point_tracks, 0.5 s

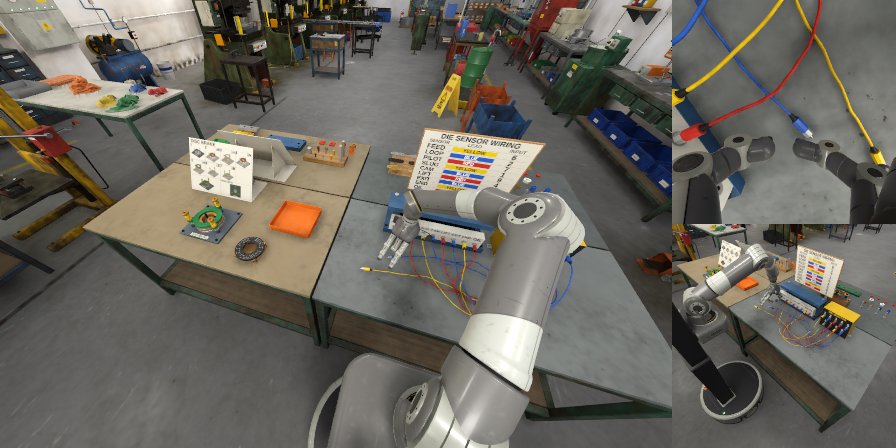R 292 100 1008, 2 66 75, -70 55 -46, 18, tips 0 -22 157, 30 124 157, 0 20 160, -30 119 162. Base. Camera 889, 0 -67 -74
0: (405.9, 228.2, 0.917)
1: (402.3, 242.7, 1.017)
2: (397.6, 247.7, 0.999)
3: (0.000, -0.022, 0.157)
4: (0.030, 0.124, 0.157)
5: (0.000, 0.020, 0.160)
6: (-0.030, 0.119, 0.162)
base: (0.000, 0.000, 0.000)

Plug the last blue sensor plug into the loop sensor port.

0: (402.8, 229.8, 0.918)
1: (398.2, 244.1, 1.018)
2: (395.4, 250.1, 0.996)
3: (0.000, -0.022, 0.158)
6: (-0.030, 0.124, 0.156)
